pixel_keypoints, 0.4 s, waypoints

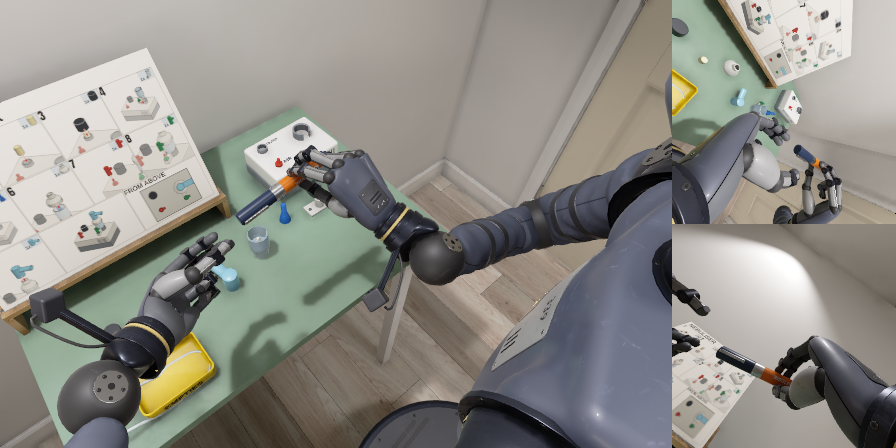R -50 -69 648, -74 -29 61, -31 -66 -69, 13, tips 14 30 125, 23 58 125, 5 58 125, -10 43 56, -22 42 51. L -156 30 598, 68 -66 33, 46 3 -89, 46, tips 15 -16 124, 24 -77 125, 7 -77 125, -9 -40 66, -21 -39 60. Base. Camera 786, 1 -60 -80

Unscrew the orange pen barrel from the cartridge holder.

R539439509468430488463415502t504533486i498484493m500485492r500500500l501499501 L328603521405510527394508514t500498500i500504500m500504500r500500500l500500499 B500500500
